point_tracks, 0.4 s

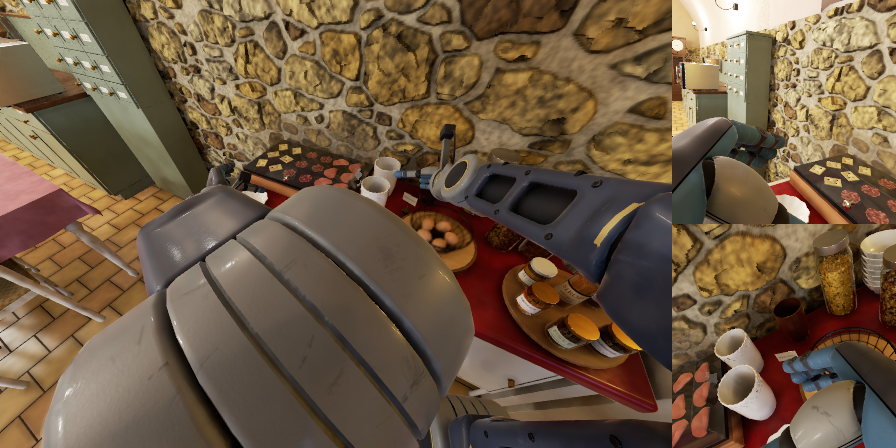R 182 -116 535, -59 -22 78, 81 -7 59, 81, tips 13 -10 103, 18 89 104, 3 90 105, -11 90 102. L -213 -108 528, 38 -24 89, 80 58 -19, 81, tips 13 10 103, 18 -89 104, 3 -89 105, -11 -90 102. Camera 696, 0 -67 -74
0: (463.3, 177.4, 0.441)
1: (397.8, 173.2, 0.505)
2: (423.4, 175.6, 0.564)
3: (0.013, -0.010, 0.103)
4: (0.018, 0.089, 0.104)
5: (0.003, 0.090, 0.105)
6: (-0.011, 0.090, 0.102)
10: (197.3, 180.9, 0.421)
11: (260.3, 188.9, 0.519)
12: (229.5, 165.9, 0.537)
13: (0.013, 0.010, 0.103)
14: (0.018, -0.089, 0.104)
15: (0.003, -0.089, 0.105)
16: (-0.011, -0.090, 0.102)

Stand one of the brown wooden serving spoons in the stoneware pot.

0: (465.0, 173.6, 0.435)
1: (398.4, 169.8, 0.499)
2: (424.2, 172.6, 0.558)
10: (195.1, 176.8, 0.414)
11: (259.4, 185.7, 0.512)
12: (228.3, 162.5, 0.530)
